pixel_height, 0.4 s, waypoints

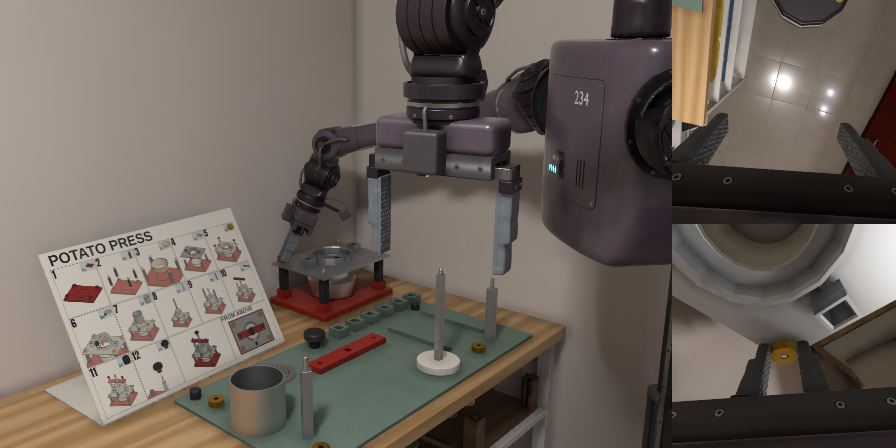R -122 494 1563, -42 90 -8, 17 0 -99, 27. L 93 192 622, 0 100 0, 84 0 -54, 110. Base. Camera 615, 0 26 97, 100 1 0

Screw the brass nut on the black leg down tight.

R285254120501534500492 L439247423500500500500 B500500500
